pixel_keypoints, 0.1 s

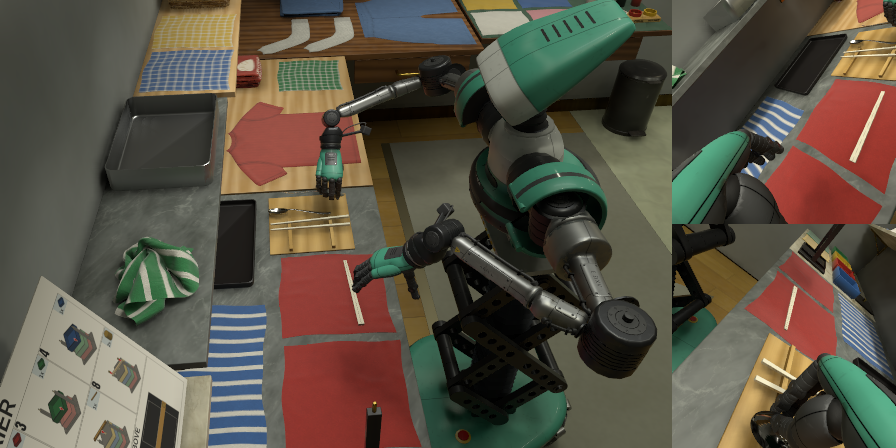R -1 -87 1822, 0 74 67, -1 67 -74, 0, tips 15 39 124, 21 51 126, 4 52 125, -12 47 121, -27 49 109. L 109 133 1291, 2 75 67, 93 23 -29, 96, tips 15 12 123, 21 -106 124, 4 -106 125, -13 -107 122, -28 -104 102. Base. Camera 1210, 0 -75 -66

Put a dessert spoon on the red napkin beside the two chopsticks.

R499416486499461486499468486t502514495i499492497m501497498r501499500l500500500 L553531500 B500500500
